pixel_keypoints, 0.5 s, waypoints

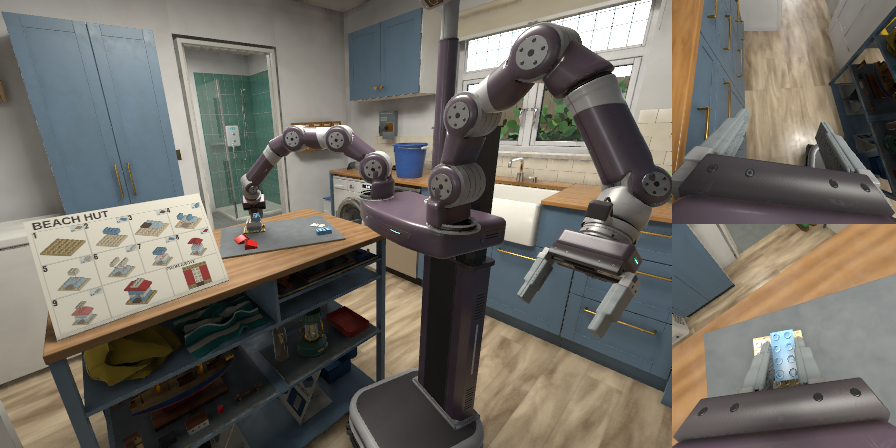R -365 -42 1430, -10 54 83, 98 -9 18, 31. L 341 129 475, -57 82 -5, -41 -23 88, 94. Base. Camera 464, -4 -95 -31

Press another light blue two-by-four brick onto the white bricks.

R417460499416485500424483499 L761527500 B500500500
